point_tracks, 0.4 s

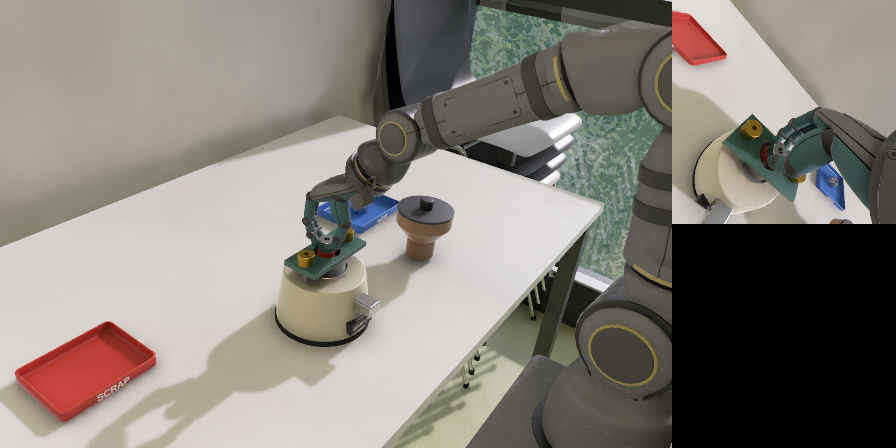R -13 22 875, -5 86 50, -78 -35 52, 15, tips 13 25 104, 21 52 105, 5 54 105. Base. Camera 1334, 6 -86 -50
0: (329.9, 161.2, 0.815)
1: (335.5, 243.4, 0.866)
2: (316.2, 234.4, 0.884)
3: (0.013, 0.025, 0.104)
4: (0.021, 0.052, 0.105)
5: (0.005, 0.054, 0.105)
base: (0.000, 0.000, 0.000)

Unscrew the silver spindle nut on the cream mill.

0: (329.5, 159.9, 0.816)
1: (332.5, 237.8, 0.877)
2: (318.1, 237.0, 0.876)
3: (0.014, 0.043, 0.098)
4: (0.019, 0.042, 0.102)
5: (0.005, 0.046, 0.102)
